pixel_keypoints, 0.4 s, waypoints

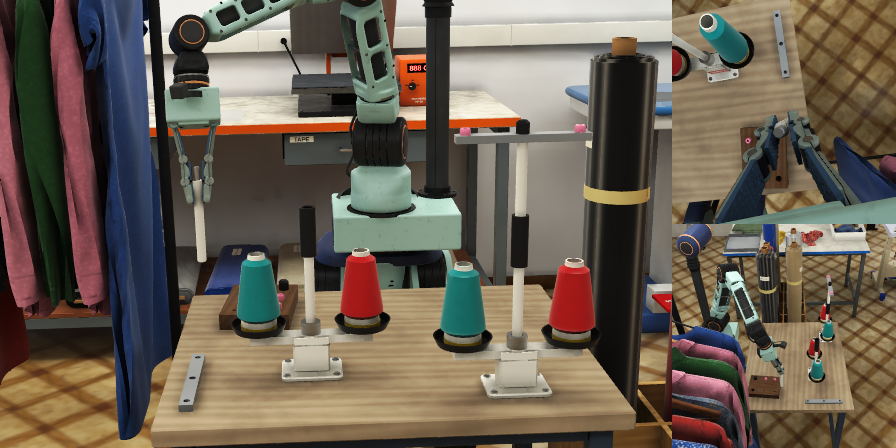R -244 -56 1724, 7 99 -8, -99 6 -13, 15. Base. Camera 656, -2 -97 -26

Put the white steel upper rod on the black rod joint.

R404271431416377430398379431 B500500500
